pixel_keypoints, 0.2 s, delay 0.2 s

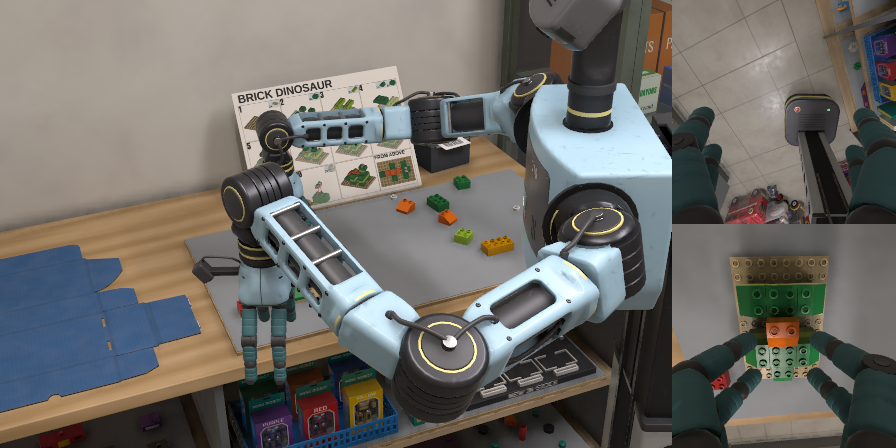R -101 15 1798, 7 85 52, 95 -21 22, 43, tips 18 -30 131, 19 30 131, -19 29 131, -19 -29 131. L -86 157 1185, 4 87 49, 6 -49 87, 112, tips 19 66 131, 19 -66 131, -19 -66 131, -19 66 131. Base. Camera 1012, -4 -87 -49

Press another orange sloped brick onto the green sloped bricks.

R476393528464473531497469523t500499500i500500500m500501500r500499500 L428560500441631500429721500 B500500500
